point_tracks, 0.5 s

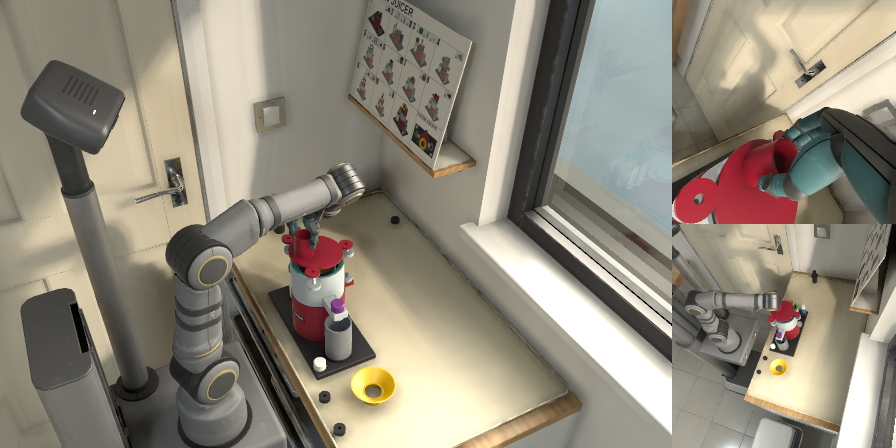R -68 33 1394, 1 78 62, -72 -43 55, 35, tips 13 15 104, 17 63 105, 2 62 105. Base. Camera 1177, 0 -78 -62
0: (301.0, 192.6, 1.320)
1: (312.3, 244.1, 1.379)
2: (294.5, 232.8, 1.409)
3: (0.013, 0.015, 0.104)
4: (0.017, 0.063, 0.105)
5: (0.002, 0.062, 0.105)
base: (0.000, 0.000, 0.000)

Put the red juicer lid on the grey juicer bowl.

0: (301.4, 193.6, 1.321)
1: (310.2, 243.5, 1.385)
2: (297.1, 235.2, 1.407)
3: (0.016, 0.049, 0.092)
4: (0.017, 0.040, 0.097)
5: (0.003, 0.048, 0.100)
